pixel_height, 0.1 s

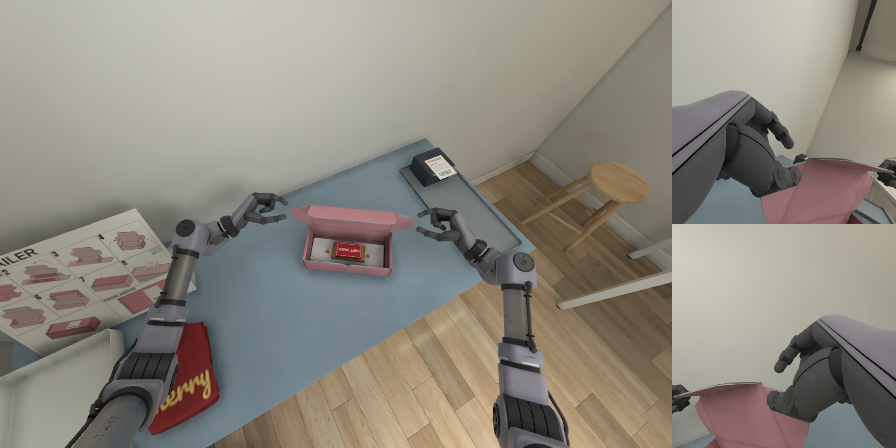R 237 595 347, -94 25 25, 10 -49 87, 12, tips 15 27 124, 22 65 125, 5 44 74, -11 40 66, -27 37 59. L -152 596 389, 97 25 3, -9 48 -87, 12, tips 15 -28 125, 22 -65 125, 5 -43 74, -11 -40 66, -27 -37 59. Base. Camera 794, 0 87 50, 100 0 0

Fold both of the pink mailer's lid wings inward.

R425219196483500502501t500500500i500500500m500500500r500500500l500500500 L278206195483500501500t500501500i500500500m500499499r500500499l500500500 B500500500
